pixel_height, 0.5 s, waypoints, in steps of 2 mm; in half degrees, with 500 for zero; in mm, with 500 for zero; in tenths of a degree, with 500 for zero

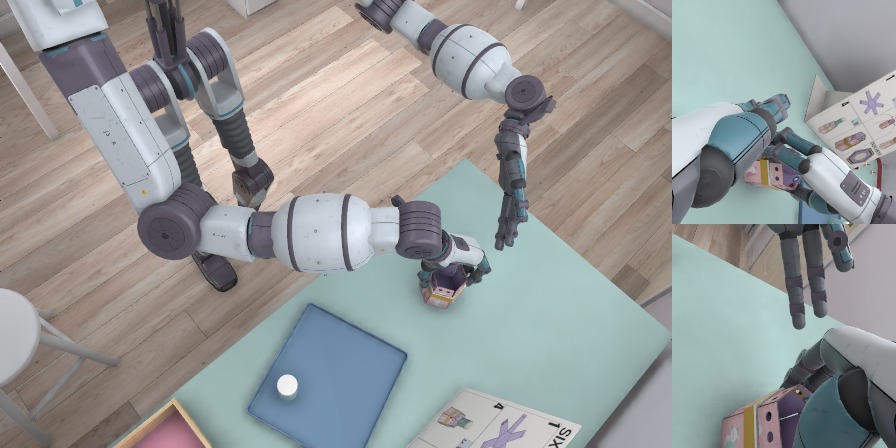R 297 1063 445, -1 98 -18, 97 5 23, 72, tips 22 10 153, 30 102 154, 6 102 155. L 341 950 573, -81 4 -58, -47 -65 60, 35, tips 72 -128 92, 38 -177 120, 6 -190 126. Base. Camera 1932, 5 88 47, 100 -6 0

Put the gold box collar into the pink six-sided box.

R445278429500500500485t500519499i500489499m500494499 L474198491500500500499t500500500i500501500m500500500 B500500500
